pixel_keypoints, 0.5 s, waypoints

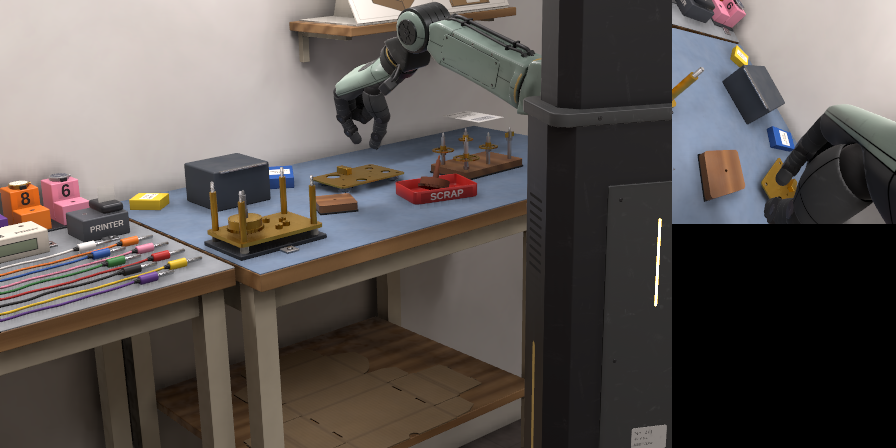R 51 -152 1808, 10 78 61, -81 -29 51, 7, tips 20 38 148, 21 75 150, 8 53 89, -14 48 79. Base. Camera 510, -4 -96 -29

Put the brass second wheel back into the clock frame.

R594277580607362576593357577t500500500i501500501m500500500r500500499 B500500500
